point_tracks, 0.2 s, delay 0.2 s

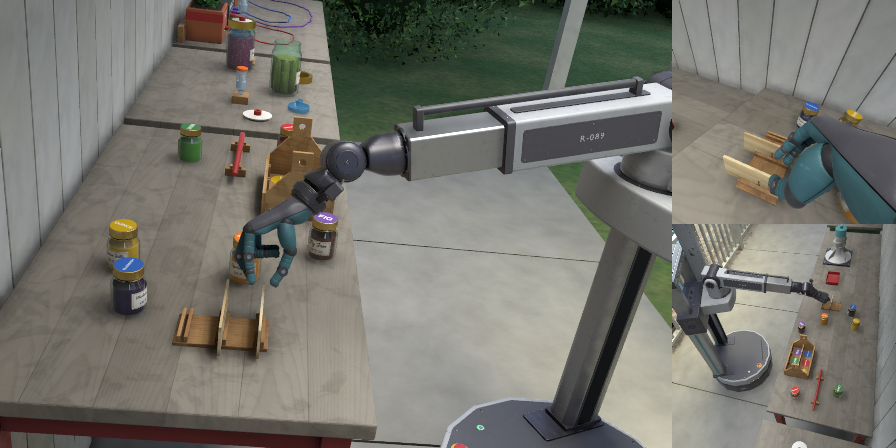R -117 86 1186, -10 100 2, -99 -9 -9, 22, tips 15 29 122, 24 66 123, 7 66 123, -8 31 78, -18 32 70. Base. Camera 1523, 12 -88 -45
0: (269.3, 202.0, 1.184)
1: (275.1, 277.2, 1.187)
2: (249.3, 275.0, 1.184)
3: (0.015, 0.029, 0.122)
4: (0.024, 0.066, 0.123)
5: (0.007, 0.066, 0.123)
6: (-0.008, 0.031, 0.078)
7: (-0.018, 0.032, 0.070)
base: (0.000, 0.000, 0.000)

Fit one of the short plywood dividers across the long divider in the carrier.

0: (267.6, 211.2, 1.188)
1: (273.5, 286.1, 1.191)
2: (247.6, 283.9, 1.188)
7: (-0.018, 0.032, 0.071)
